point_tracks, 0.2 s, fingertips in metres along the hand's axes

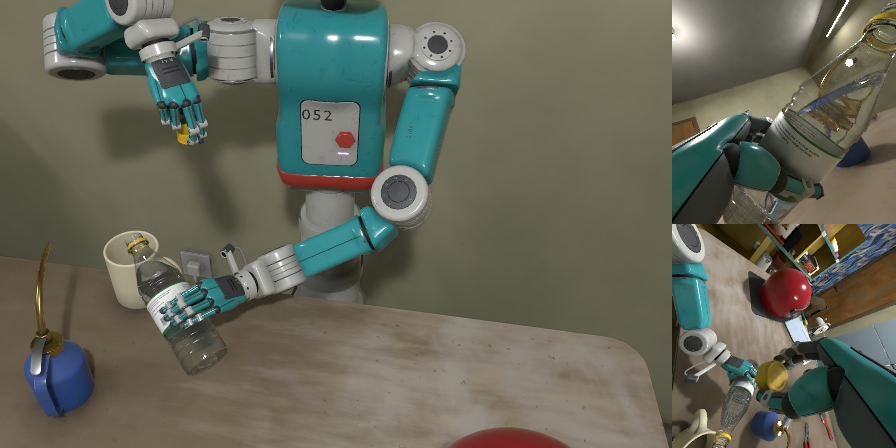R -182 -115 798, -2 77 64, 54 55 -64, 27, tips 11 11 82, 16 48 83, 4 47 83, -6 28 40, -14 26 36. L -215 122 875, -81 59 2, 20 25 95, 54, tips 11 4 82, 14 -61 84, 2 -60 83, -9 -60 81, -19 -60 72. Camera 739, 3 -77 -64
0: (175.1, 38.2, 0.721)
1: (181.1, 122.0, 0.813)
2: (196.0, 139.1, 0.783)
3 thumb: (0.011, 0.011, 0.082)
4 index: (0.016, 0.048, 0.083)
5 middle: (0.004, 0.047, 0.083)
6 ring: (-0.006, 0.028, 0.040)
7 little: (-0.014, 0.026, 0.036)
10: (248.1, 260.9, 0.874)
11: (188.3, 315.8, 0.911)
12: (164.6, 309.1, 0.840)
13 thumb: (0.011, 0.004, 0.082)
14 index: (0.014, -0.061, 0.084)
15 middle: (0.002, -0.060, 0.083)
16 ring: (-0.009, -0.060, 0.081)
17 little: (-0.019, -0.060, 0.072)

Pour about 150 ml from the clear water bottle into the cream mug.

0: (175.5, 38.1, 0.721)
1: (183.7, 124.4, 0.808)
2: (194.0, 136.2, 0.788)
3 thumb: (0.011, 0.018, 0.081)
4 index: (0.015, 0.046, 0.083)
5 middle: (0.004, 0.044, 0.082)
6 ring: (-0.006, 0.027, 0.040)
10: (249.3, 260.5, 0.873)
11: (187.3, 314.8, 0.903)
12: (168.4, 309.4, 0.847)
13 thumb: (0.011, -0.032, 0.081)
14 index: (0.014, -0.046, 0.084)
15 middle: (0.003, -0.049, 0.082)
16 ring: (-0.009, -0.055, 0.081)
17 little: (-0.018, -0.058, 0.072)
